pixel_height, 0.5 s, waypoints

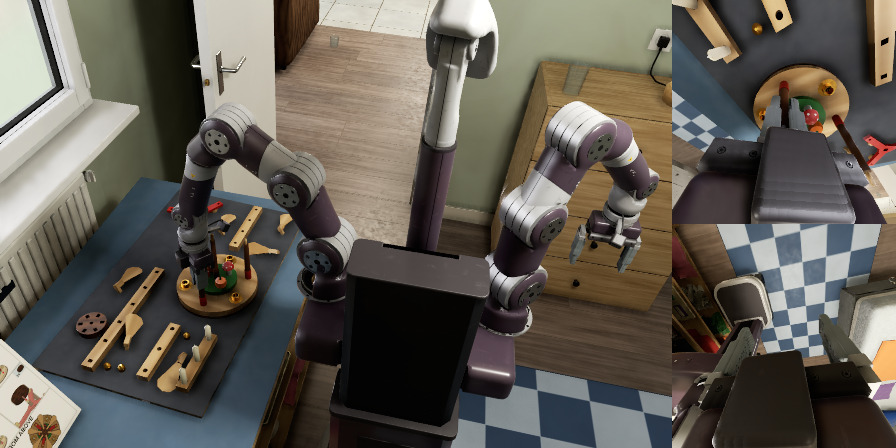R 632 856 917, 0 100 0, 98 0 -21, 94. L -289 1048 993, 0 100 0, -60 0 80, 13. Base. Camera 1166, 3 65 76, 100 -5 0

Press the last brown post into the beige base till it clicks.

R596260310 L199280117500500500517 B500500500
